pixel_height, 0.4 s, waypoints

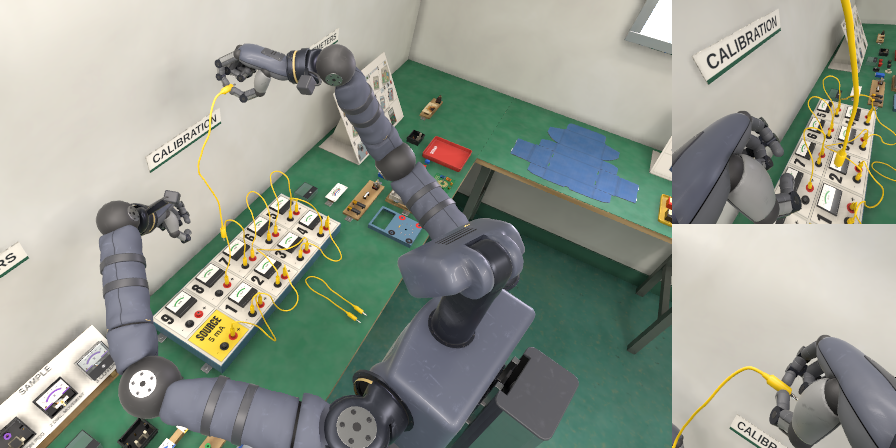R -167 501 799, -66 75 0, -73 -63 26, 0, tips 19 36 105, 19 56 107, 6 45 62, -10 43 56, -22 42 51. L -262 819 711, 48 87 12, 24 0 -97, 11, tips 17 -29 106, 17 -66 107, 6 -44 74, -10 -40 66, -21 -39 60. Base. Camera 1178, 7 73 68, 100 -9 0

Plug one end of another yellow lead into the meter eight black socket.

R226089677t502518491i505481485m500500500r500500500l501500501 L203231347502500500501t500501500i501499500m500500500r500500500l500500500 B500500500
